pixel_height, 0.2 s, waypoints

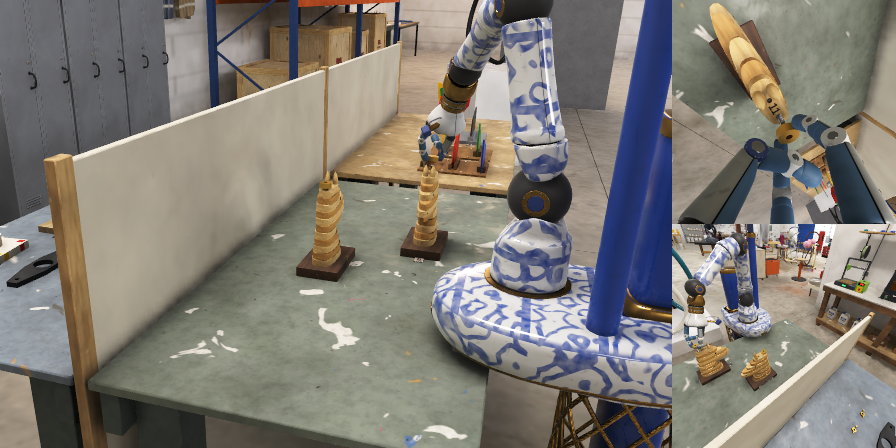R 257 384 1539, -14 91 40, -30 -42 86, 31, tips 0 28 102, 18 9 151, -21 7 153. Base. Camera 627, 1 35 94, 100 -3 0

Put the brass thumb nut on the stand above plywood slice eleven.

R434156241500500500486i490498497m510499498 B500500500
